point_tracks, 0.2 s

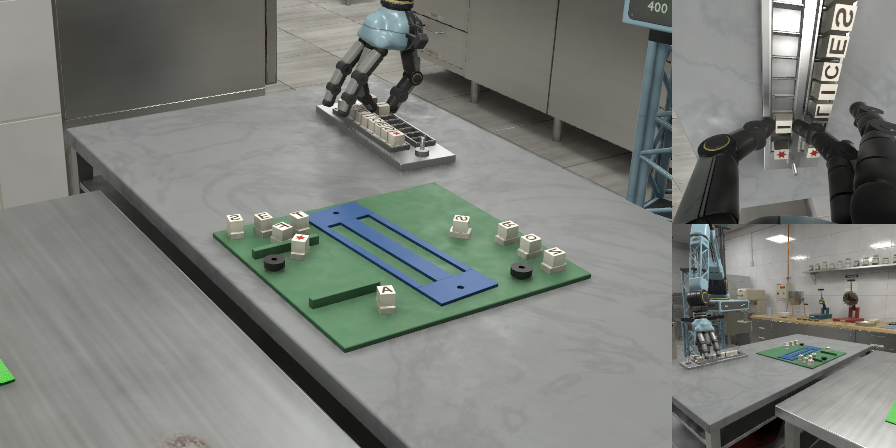R 86 -228 2032, -13 92 38, -88 7 -46, 20, tips 0 -23 176, 30 94 176, 0 20 178, -30 95 176. Camera 702, 2 -91 -42
0: (390.8, 36.2, 1.987)
1: (390.5, 99.6, 2.042)
2: (372.0, 100.0, 2.023)
3: (0.000, -0.023, 0.176)
4: (0.030, 0.094, 0.176)
5: (0.000, 0.020, 0.178)
6: (-0.030, 0.095, 0.176)

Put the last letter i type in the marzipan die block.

0: (390.8, 35.7, 1.987)
1: (390.9, 99.2, 2.042)
2: (371.6, 99.5, 2.022)
3: (0.000, -0.024, 0.176)
4: (0.030, 0.095, 0.176)
5: (0.000, 0.021, 0.178)
